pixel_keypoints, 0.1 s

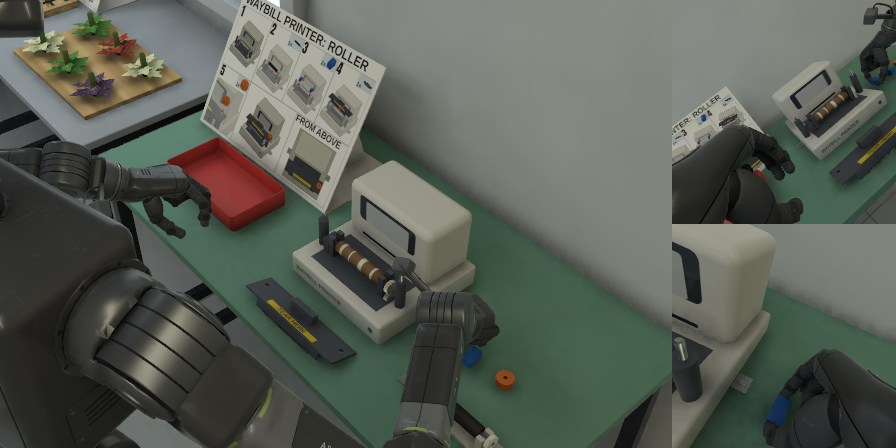R 183 179 1344, -19 56 81, 77 -43 47, 15, tips 18 25 124, 15 67 125, 7 45 63, -10 43 56, -22 41 51. L -236 0 1357, 35 65 67, -84 54 -8, 27, tips 15 -26 124, 24 -67 125, 7 -68 126, -10 -40 66, -21 -39 59. Base. Camera 1052, -1 -75 -66

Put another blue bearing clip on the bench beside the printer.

R636610500603673499620655501t500499500i500501500m500500500r500500500l500500500 L318422500344509500366488500t500500500i500501500m500500500r500500500l500500500 B500500500
